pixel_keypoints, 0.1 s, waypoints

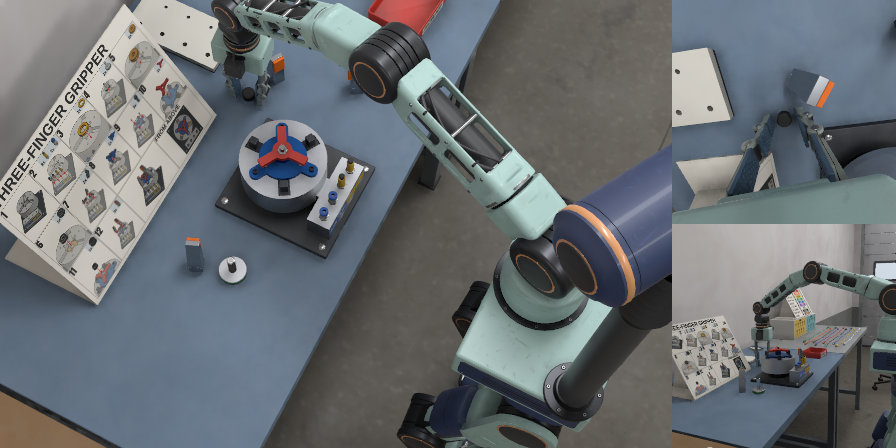R -165 -249 2091, -1 39 92, 94 32 -12, 39. Base. Camera 1849, 1 -39 -92

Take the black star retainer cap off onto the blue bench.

R408244494395288494427303494 B500500500
